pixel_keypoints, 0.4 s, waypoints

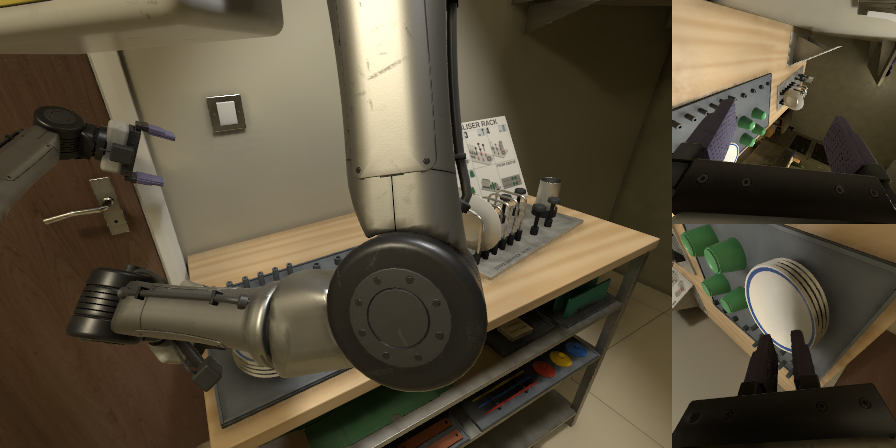R -160 164 495, 49 41 77, -45 87 -18, 18. L -377 -143 705, 78 15 61, 39 -88 -29, 94. Base. Camera 474, -6 -89 -45

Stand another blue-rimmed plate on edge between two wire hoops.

R303684492385675495374710497 L259376499333364500321437499 B500500500
